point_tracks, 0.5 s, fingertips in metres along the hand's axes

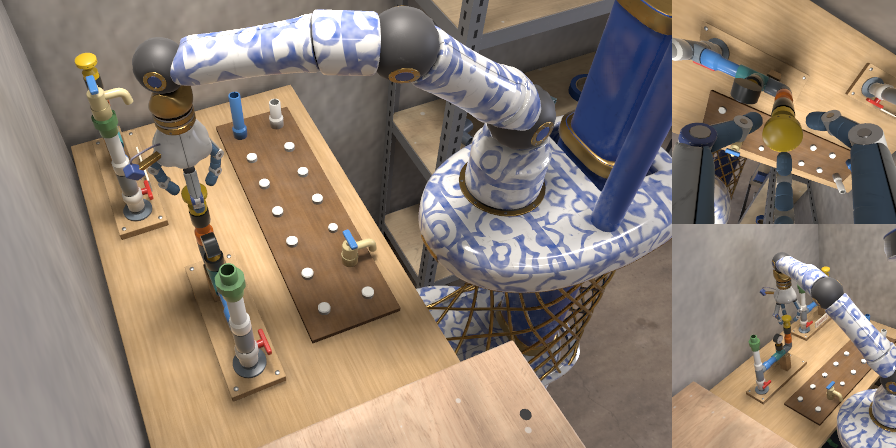R -233 -55 1096, 2 63 77, -33 -73 60, 52, tips 0 -34 146, 30 17 146, -29 17 147. Base. Camera 1091, 0 -63 -78
0: (178.9, 135.8, 1.003)
1: (197.8, 205.1, 1.074)
2: (189.1, 174.5, 1.117)
3 thumb: (0.000, -0.034, 0.146)
4 index: (0.030, 0.017, 0.146)
5 middle: (-0.029, 0.017, 0.147)
base: (0.000, 0.000, 0.000)

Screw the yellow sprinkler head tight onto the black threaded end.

0: (177.6, 136.0, 1.002)
1: (213.4, 190.9, 1.092)
2: (170.4, 188.1, 1.097)
4 index: (0.029, 0.017, 0.146)
